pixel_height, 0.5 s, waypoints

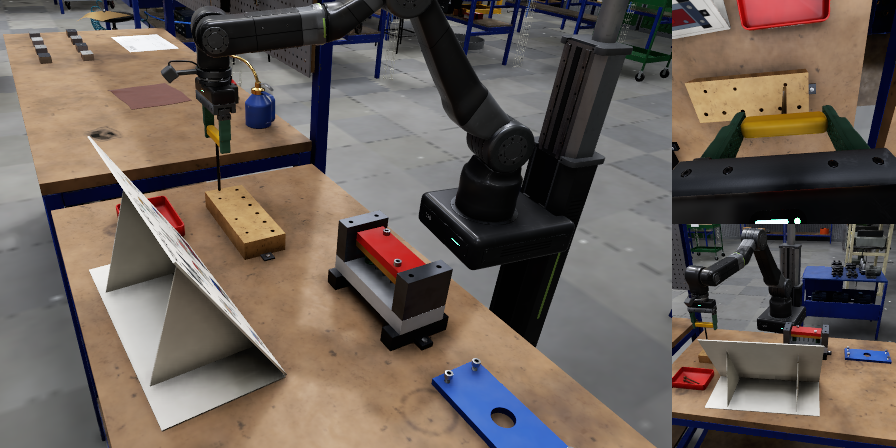R -224 441 1066, 0 100 0, -51 0 86, 84. Base. Camera 624, 3 51 86, 100 -6 0

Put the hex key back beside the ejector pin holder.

R217148162500500500486 B500500500
